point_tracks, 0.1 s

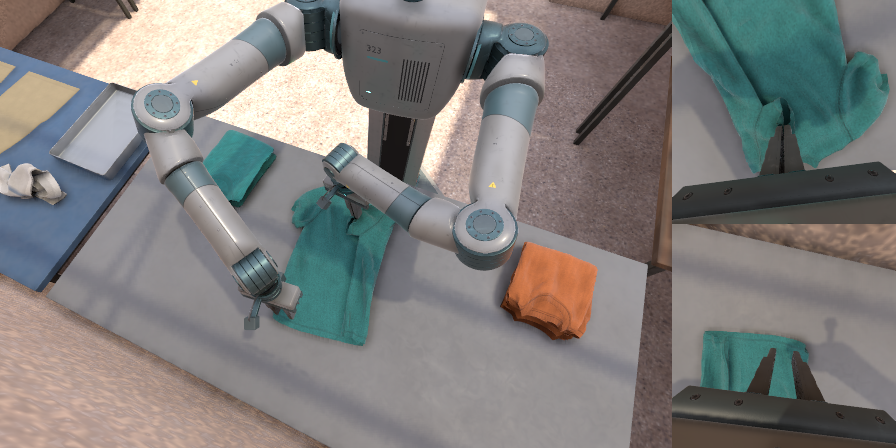R -130 220 881, 9 51 85, -94 -24 24, 30. L 59 -34 1016, 18 40 90, -83 -43 35, 3. Base. Camera 979, -6 -40 -91
0: (271.9, 294.1, 0.779)
1: (292.5, 313.0, 0.875)
2: (274.8, 307.2, 0.887)
10: (349.5, 191.6, 0.908)
11: (351.9, 209.8, 1.020)
12: (358.6, 213.0, 1.011)
base: (0.000, 0.000, 0.000)

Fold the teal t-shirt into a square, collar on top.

10: (345.0, 188.6, 0.911)
11: (350.1, 207.5, 1.022)
12: (355.5, 210.7, 1.014)
